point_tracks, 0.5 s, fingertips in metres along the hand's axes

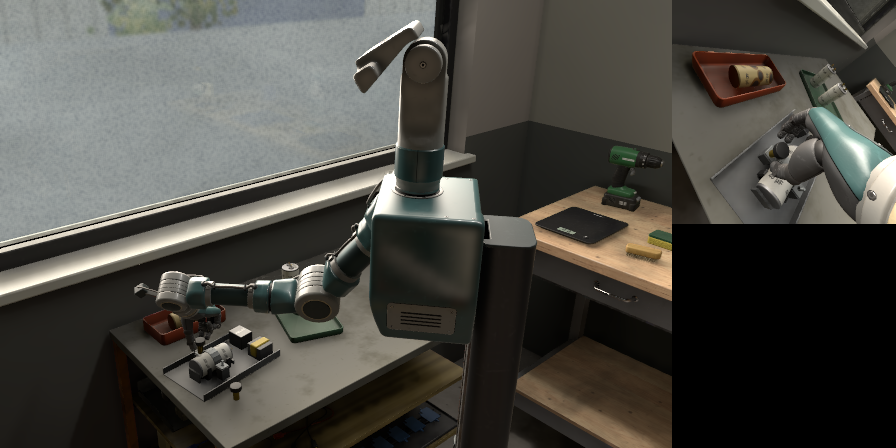R -339 286 1619, -1 91 40, 32 -38 87, 38, tips 14 20 125, 24 73 126, 6 73 126, -10 40 65, -22 39 59. Base. Camera 1800, 1 -92 -39
0: (194.0, 296.4, 1.571)
1: (191.9, 345.0, 1.594)
2: (203.6, 332.5, 1.644)
3 thumb: (0.014, 0.020, 0.125)
4 index: (0.024, 0.073, 0.126)
5 middle: (0.006, 0.073, 0.126)
6 ring: (-0.010, 0.040, 0.065)
7 little: (-0.022, 0.039, 0.059)
base: (0.000, 0.000, 0.000)

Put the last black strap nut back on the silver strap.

0: (194.1, 294.2, 1.568)
1: (192.8, 343.0, 1.591)
2: (203.0, 330.3, 1.642)
4 index: (0.024, 0.074, 0.126)
5 middle: (0.006, 0.074, 0.126)
6 ring: (-0.010, 0.040, 0.066)
7 little: (-0.021, 0.039, 0.059)
